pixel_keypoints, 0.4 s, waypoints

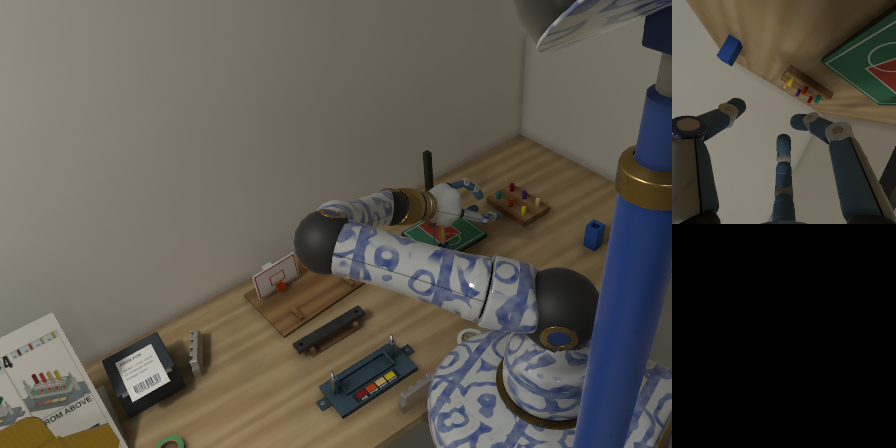R 311 -43 1360, 82 -4 57, -52 -46 72, 45, tips 0 -56 147, 15 9 147, -15 8 146. Base. Camera 1002, -15 -76 -63

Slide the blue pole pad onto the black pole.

R685467460726489473699468475t500500500i500500500m500501500 B500500500
